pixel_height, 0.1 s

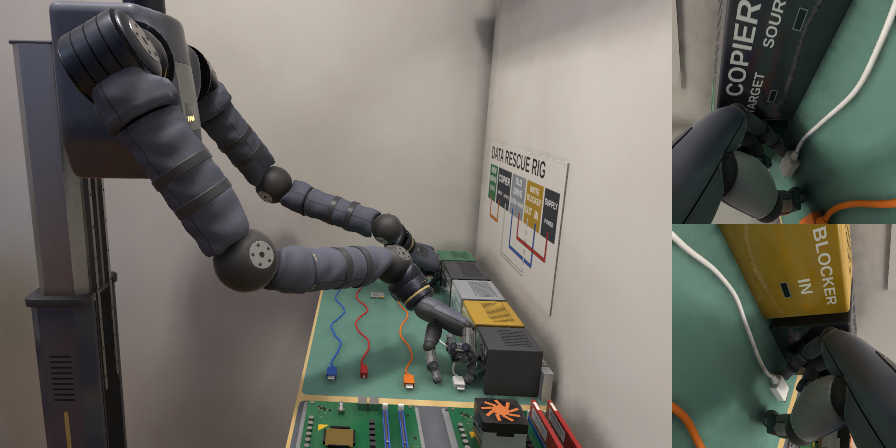R 213 452 821, -2 82 -57, 100 -1 -4, 22, tips 14 21 125, 15 72 126, 6 43 74, -10 40 66, -22 39 59. L 238 452 1309, 3 82 57, -100 1 5, 22, tips 13 -20 124, 15 -70 125, 6 -44 74, -10 -40 66, -22 -39 60. Base. Camera 466, 0 22 98, 100 -2 0

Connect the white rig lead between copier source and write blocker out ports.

R452376012500500501492t501505500i500493500m500500500r500500500l500500500 L422283012500500501493t502495500i501505500m500500500r500500499l500500500
